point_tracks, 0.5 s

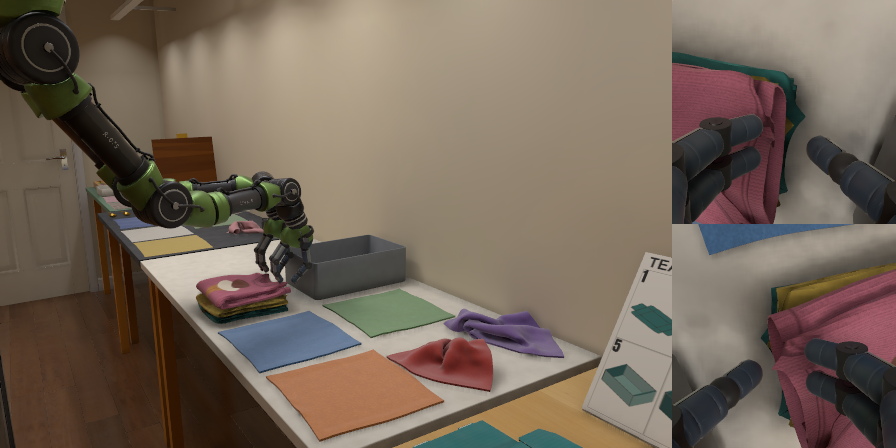R -133 143 1519, -25 96 13, -88 -17 -45, 27, tips 0 -23 145, 12 22 147, -12 21 146. L -185 124 1614, -18 98 1, 81 15 57, 28, tips 0 23 146, 12 -22 147, -12 -22 147. Base. Camera 538, -3 -98 -21
0: (296.7, 233.4, 1.503)
1: (294.0, 276.8, 1.529)
2: (278.2, 274.7, 1.508)
3: (0.000, -0.023, 0.145)
4: (0.012, 0.022, 0.147)
5: (-0.012, 0.021, 0.146)
10: (278.4, 225.0, 1.613)
11: (278.1, 266.7, 1.627)
12: (263.5, 265.0, 1.600)
13: (0.000, 0.023, 0.146)
14: (0.012, -0.022, 0.147)
15: (-0.012, -0.022, 0.147)
base: (0.000, 0.000, 0.000)

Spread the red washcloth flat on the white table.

0: (287.2, 213.7, 1.479)
1: (292.8, 256.9, 1.516)
2: (274.6, 257.5, 1.494)
3: (0.000, -0.026, 0.145)
4: (0.012, 0.025, 0.147)
5: (-0.012, 0.024, 0.146)
10: (269.1, 206.4, 1.589)
11: (276.6, 247.8, 1.615)
12: (260.3, 248.8, 1.586)
13: (0.000, 0.025, 0.146)
14: (0.012, -0.025, 0.147)
15: (-0.012, -0.025, 0.147)
